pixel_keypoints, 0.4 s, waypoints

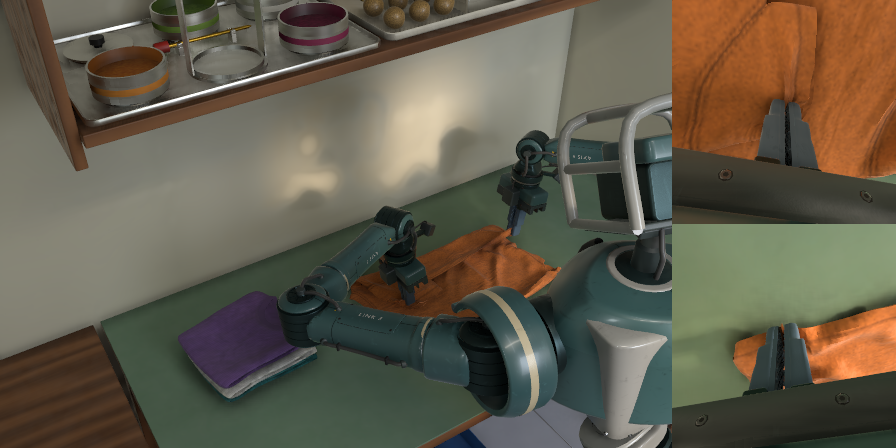R 408 11 1715, -8 84 53, 50 49 -71, 4. L 151 153 1557, 19 73 65, 49 50 -71, 2. Base. Camera 1075, -4 -80 -59

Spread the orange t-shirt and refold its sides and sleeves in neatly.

R688437502673500503682509500 L569539500578603501574597498 B500500500
